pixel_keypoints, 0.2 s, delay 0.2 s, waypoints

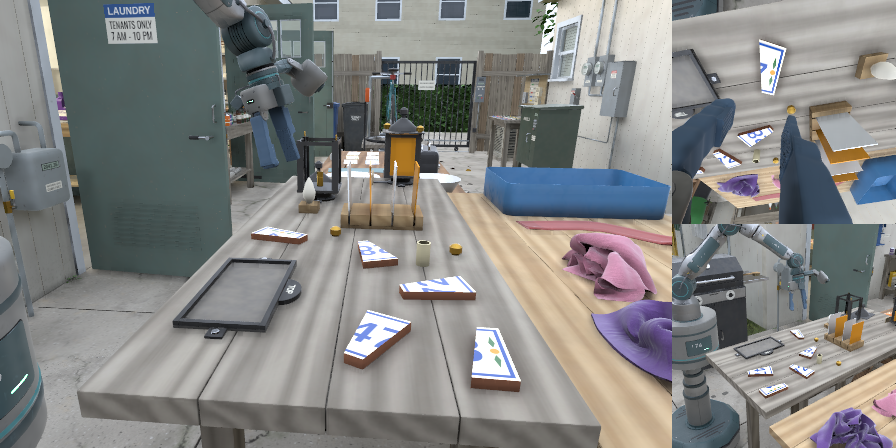R -95 -142 918, 30 91 28, 49 -40 77, 59. Base. Camera 310, 0 -96 -29

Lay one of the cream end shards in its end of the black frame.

R435339512
